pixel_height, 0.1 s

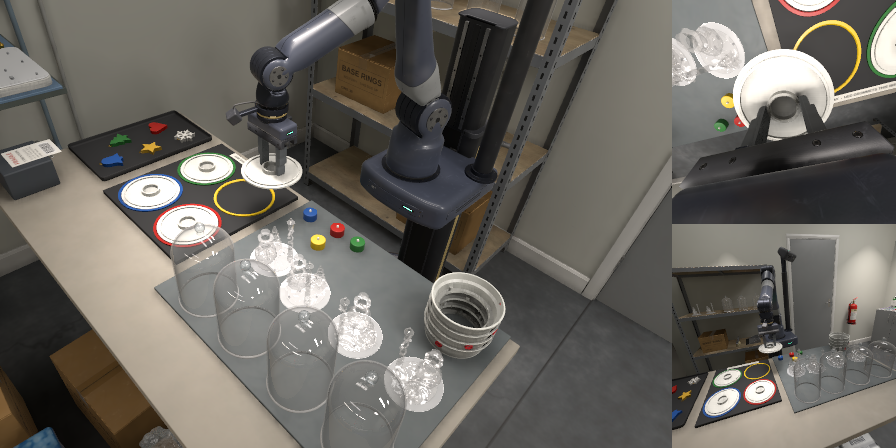R -96 603 891, 0 100 0, -73 0 69, 44. Base. Camera 763, 5 65 76, 100 -8 0

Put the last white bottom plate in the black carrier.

R254165130500500501490 B500500500
